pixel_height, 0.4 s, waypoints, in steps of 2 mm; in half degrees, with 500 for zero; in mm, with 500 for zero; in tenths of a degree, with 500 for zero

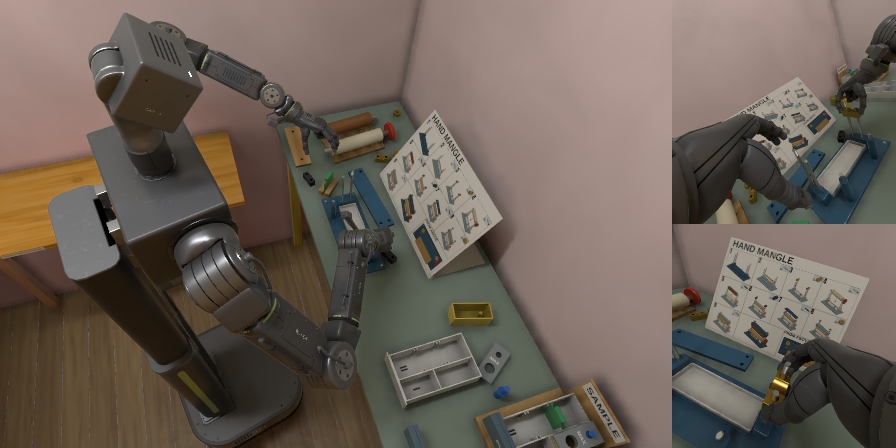R 141 1058 654, -14 90 41, 95 1 31, 45, tips 13 8 105, 20 65 105, 5 65 105, -8 36 47, -19 36 42. L -12 958 888, 26 90 -34, -95 30 8, 72, tips 13 3 104, 20 -81 106, 5 -82 106, -8 -34 55, -18 -33 50. Base. Camera 2050, 3 83 55, 100 -3 0

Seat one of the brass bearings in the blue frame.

R370249462500500500485t501524496i499487498m500487496r500500500l500500500 L320148546500500500501t500500500m500500500r500500500l500499499 B500500500
